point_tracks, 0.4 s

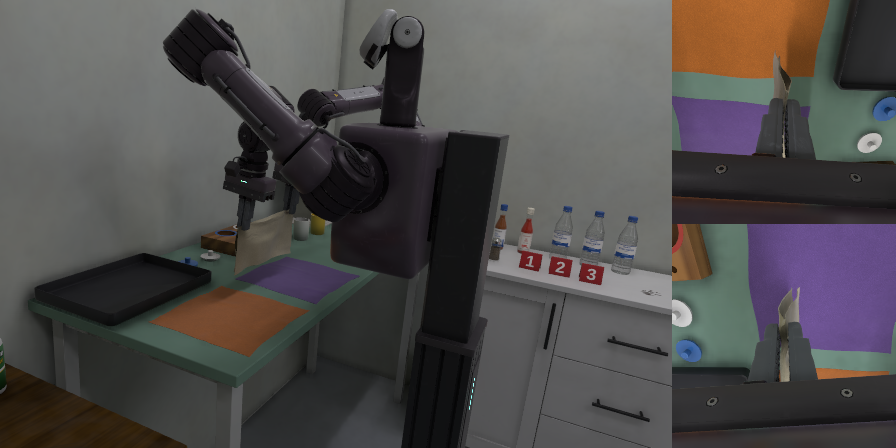R -125 -41 1341, -19 93 30, 88 30 -36, 7. L -215 0 1154, -20 93 30, -88 -30 36, 2. Base. Camera 489, 8 -96 -25
0: (296.1, 164.7, 1.305)
1: (284.4, 206.3, 1.346)
2: (293.0, 209.1, 1.336)
10: (250.2, 173.5, 1.119)
11: (238.9, 221.8, 1.158)
12: (246.7, 224.6, 1.150)
base: (0.000, 0.000, 0.000)

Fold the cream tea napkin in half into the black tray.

0: (276.8, 165.8, 1.267)
1: (263.4, 207.7, 1.309)
2: (271.6, 211.0, 1.300)
10: (225.7, 174.5, 1.081)
11: (212.8, 223.5, 1.121)
12: (219.8, 226.6, 1.114)
